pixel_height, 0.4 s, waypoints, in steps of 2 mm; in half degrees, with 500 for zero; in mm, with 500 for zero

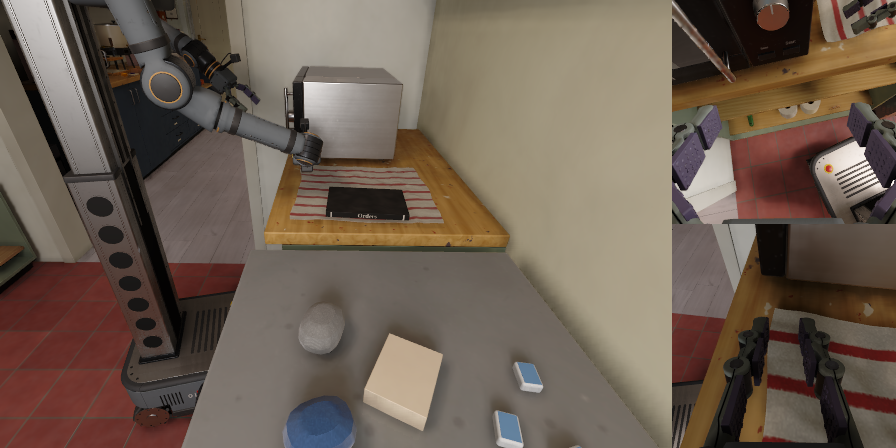R -88 373 996, -11 47 88, 99 0 13, 27. L -277 247 1159, 73 68 -8, -17 7 -98, 106. Camera 1273, 1 52 85, 100 -3 0

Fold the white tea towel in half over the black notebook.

R302161440500500500500 L252106513500500500500
